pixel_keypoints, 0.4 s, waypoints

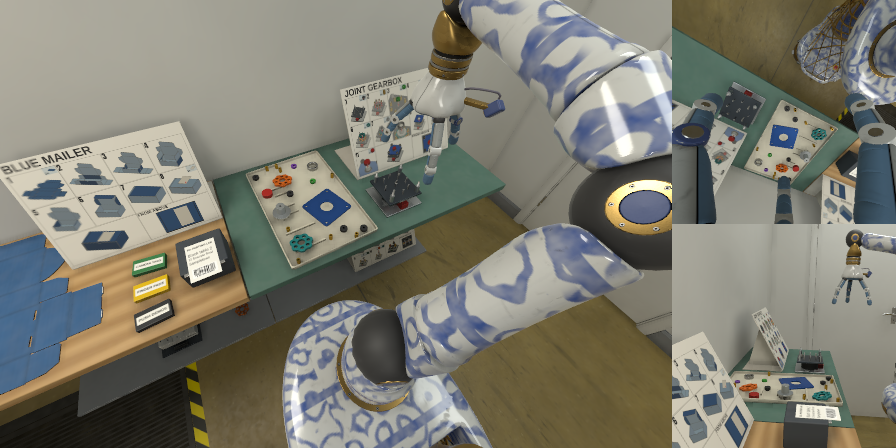R 175 -151 540, 0 60 80, -89 36 -27, 142, tips 0 -82 147, 71 41 147, -71 41 147. Base. Camera 683, 0 -60 -80

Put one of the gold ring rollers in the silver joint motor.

R599302491609377489550407496t500512500i490494500m510494500
